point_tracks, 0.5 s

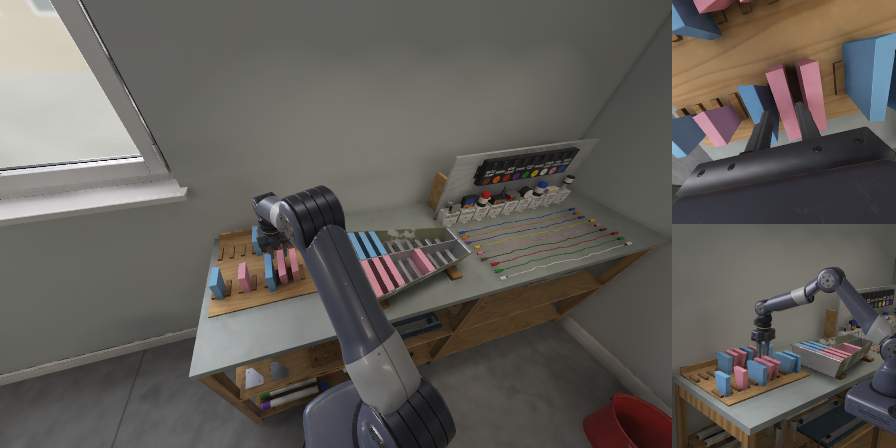R -212 112 830, 0 76 66, 96 -18 21, 35. Base. Camera 760, 0 -76 -65
0: (272.0, 229.3, 0.751)
1: (270.3, 254.8, 0.824)
2: (285.4, 251.7, 0.836)
base: (0.000, 0.000, 0.000)

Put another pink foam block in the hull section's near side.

0: (272.6, 229.3, 0.751)
1: (270.9, 254.8, 0.824)
2: (286.0, 251.7, 0.835)
